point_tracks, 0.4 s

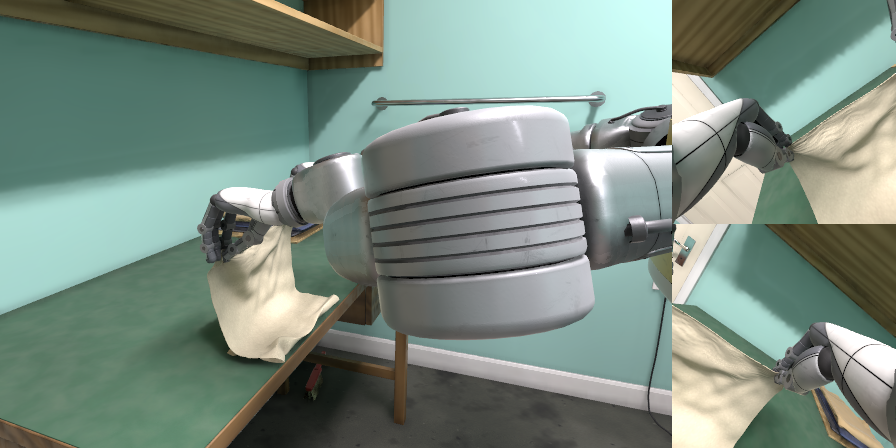R -89 -18 876, -50 78 39, -80 -58 15, 0, tips 18 47 133, 27 54 136, 6 50 135, -11 51 131. L -171 42 676, -48 77 42, 78 60 -20, 0, tips 18 -45 134, 26 -56 136, 7 -53 136, -11 -51 131. Base. Camera 1171, -1 -97 -25
0: (319.5, 163.4, 0.830)
1: (294.1, 216.6, 0.874)
2: (286.2, 210.7, 0.877)
3: (0.018, 0.047, 0.133)
4: (0.027, 0.054, 0.136)
5: (0.006, 0.050, 0.135)
6: (-0.011, 0.051, 0.131)
10: (255.0, 187.6, 0.626)
11: (227.8, 254.6, 0.675)
12: (218.2, 246.6, 0.678)
13: (0.018, -0.045, 0.134)
14: (0.026, -0.056, 0.136)
15: (0.007, -0.053, 0.136)
16: (-0.011, -0.051, 0.131)
base: (0.000, 0.000, 0.000)

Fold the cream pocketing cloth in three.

0: (310.2, 177.2, 0.844)
1: (284.5, 228.1, 0.889)
2: (276.7, 222.0, 0.892)
3: (0.023, 0.087, 0.109)
4: (0.017, 0.027, 0.121)
5: (0.005, 0.038, 0.127)
10: (243.9, 205.2, 0.640)
11: (216.4, 268.3, 0.689)
12: (207.3, 260.1, 0.693)
13: (0.023, -0.086, 0.109)
14: (0.018, -0.029, 0.122)
15: (0.005, -0.038, 0.128)
16: (-0.011, -0.052, 0.131)
